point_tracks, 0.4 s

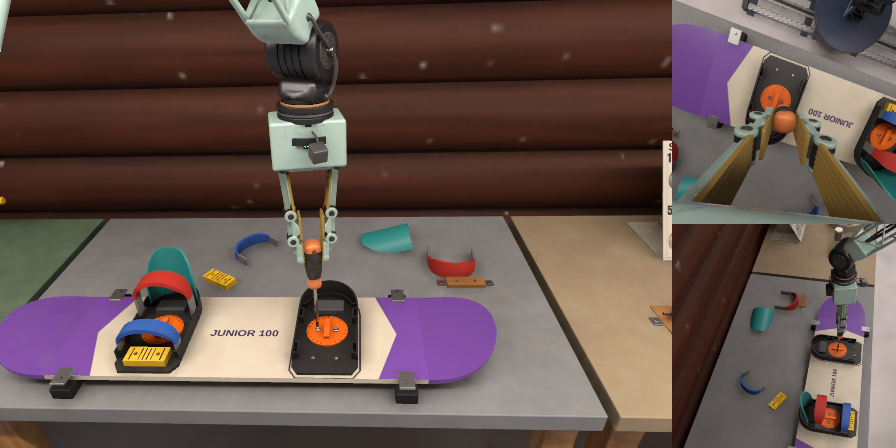R -43 41 858, 2 89 46, -99 9 -13, 32. Camera 717, -3 -86 -51
0: (308.1, 184.4, 0.803)
1: (325.2, 244.3, 0.861)
2: (297.0, 247.0, 0.855)

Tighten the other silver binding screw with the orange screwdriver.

0: (304.0, 184.8, 0.801)
1: (316.9, 241.4, 0.869)
2: (303.1, 250.0, 0.845)
